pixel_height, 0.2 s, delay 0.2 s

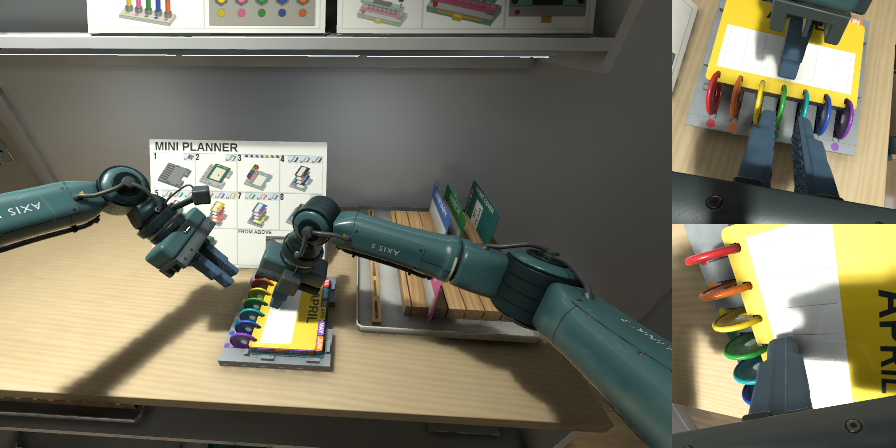R -113 436 367, -41 91 3, 91 41 -5, 0. L -194 372 370, 59 81 -2, -6 2 -100, 15. Base. Head -6 35. Camera 491, 0 57 82, 100 0 0

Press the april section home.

R276306036500500500500 L227274119 B500500500 E501500
